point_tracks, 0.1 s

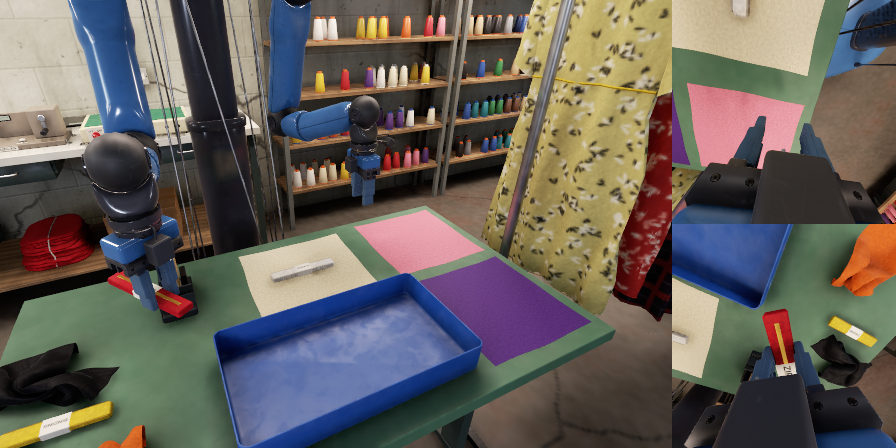R -283 113 595, 1 87 49, -50 43 -75, 29. L 72 -77 1006, 1 87 49, -42 -44 79, 50. Base. Camera 548, -1 -87 -49
0: (138.6, 228.7, 0.536)
1: (171.6, 284.6, 0.613)
2: (145.4, 302.3, 0.576)
10: (362.5, 152.1, 0.947)
11: (355.4, 190.0, 1.034)
12: (367.7, 199.8, 0.978)
base: (0.000, 0.000, 0.000)

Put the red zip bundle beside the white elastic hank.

0: (162.4, 223.8, 0.551)
1: (189.2, 279.0, 0.628)
2: (170.0, 295.8, 0.591)
10: (362.5, 152.1, 0.947)
11: (355.5, 190.0, 1.034)
12: (367.7, 199.8, 0.978)
